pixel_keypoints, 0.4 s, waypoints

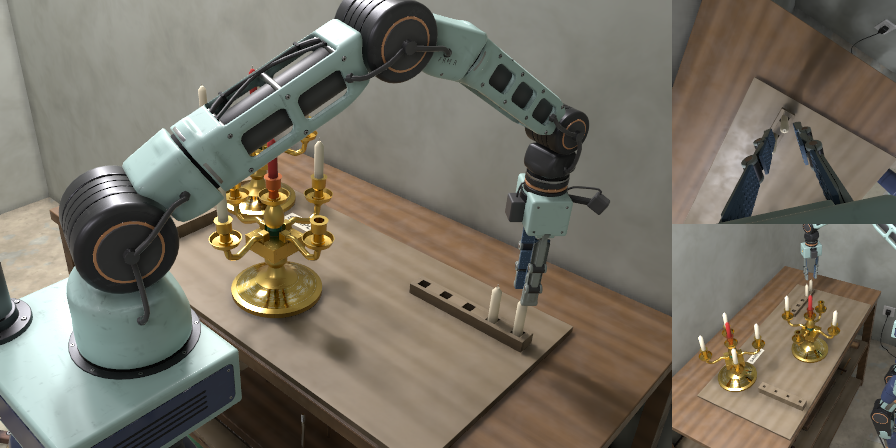R 312 100 1167, -1 86 52, 1 52 -86, 35. Base. Camera 1613, 1 -86 -51

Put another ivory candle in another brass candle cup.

R694539525 B500500500
